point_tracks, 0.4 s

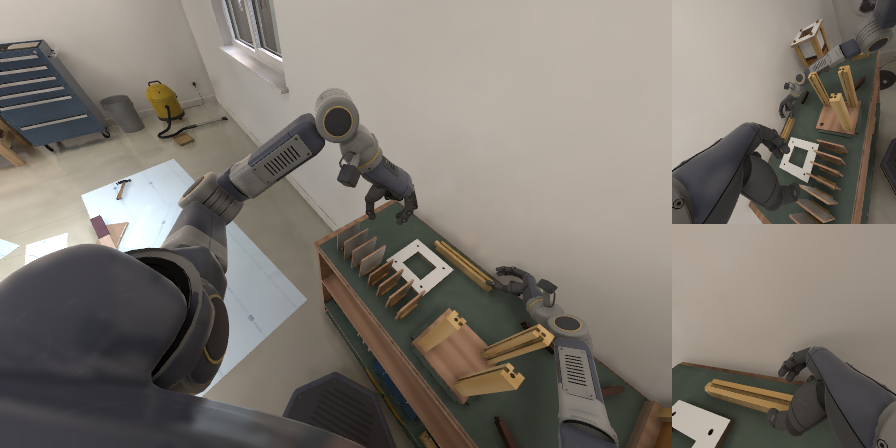R 519 173 727, -45 -5 89, 81 -46 38, 48, tips 15 16 124, 24 78 125, 6 78 125, -10 40 66, -21 39 59. L 111 -18 494, 0 64 77, -100 -7 6, 44, tips 15 -17 124, 23 -76 126, 6 -76 125, -10 -40 66, -21 -39 59. Base. Camera 753, 0 -65 -76
0: (541.9, 287.8, 0.620)
1: (489.2, 282.2, 0.714)
2: (500.3, 270.8, 0.739)
3: (0.015, 0.016, 0.124)
4: (0.024, 0.078, 0.125)
5: (0.006, 0.078, 0.125)
6: (-0.010, 0.040, 0.066)
7: (-0.021, 0.039, 0.059)
10: (397.0, 170.0, 0.402)
11: (370.8, 213.8, 0.496)
12: (399.9, 215.8, 0.492)
13: (0.015, -0.017, 0.124)
14: (0.023, -0.076, 0.126)
15: (0.006, -0.076, 0.125)
16: (-0.010, -0.040, 0.066)
17: (-0.021, -0.039, 0.059)
base: (0.000, 0.000, 0.000)

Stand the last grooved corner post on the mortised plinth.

0: (538.8, 289.8, 0.630)
1: (487.2, 283.6, 0.724)
2: (498.4, 272.5, 0.750)
3: (0.015, 0.015, 0.124)
6: (-0.010, 0.040, 0.065)
10: (397.0, 170.0, 0.402)
11: (370.7, 213.9, 0.496)
12: (400.1, 215.9, 0.492)
13: (0.014, -0.017, 0.124)
16: (-0.010, -0.040, 0.065)
17: (-0.021, -0.039, 0.058)
